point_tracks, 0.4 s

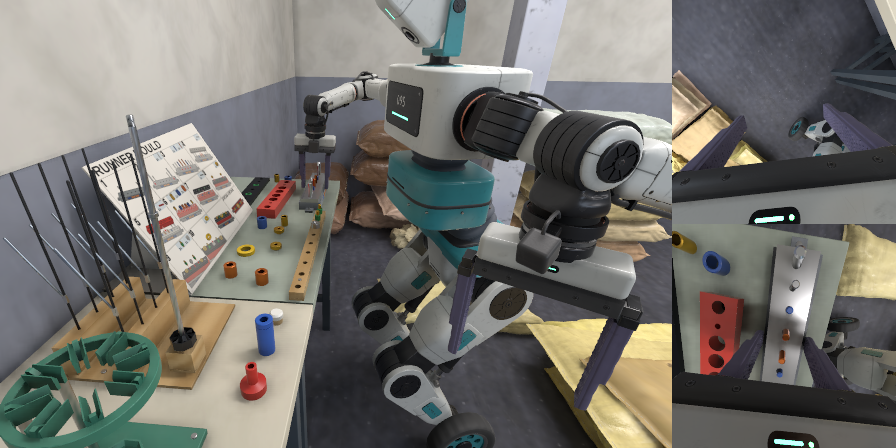R -72 -137 1203, -3 88 47, 100 7 -6, 68. L 213 169 418, -1 90 44, -83 -25 49, 128. Base. Camera 450, 1 -90 -44
0: (314.2, 148.8, 1.147)
1: (301.4, 182.4, 1.205)
2: (326.8, 184.0, 1.200)
10: (540.4, 281.3, 0.366)
11: (451.4, 338.4, 0.455)
12: (586.6, 395.0, 0.382)
base: (0.000, 0.000, 0.000)

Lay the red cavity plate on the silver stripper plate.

0: (313.9, 143.5, 1.138)
1: (301.0, 177.6, 1.197)
2: (326.5, 179.1, 1.192)
10: (540.4, 281.1, 0.366)
11: (451.4, 338.3, 0.455)
12: (586.6, 394.8, 0.382)
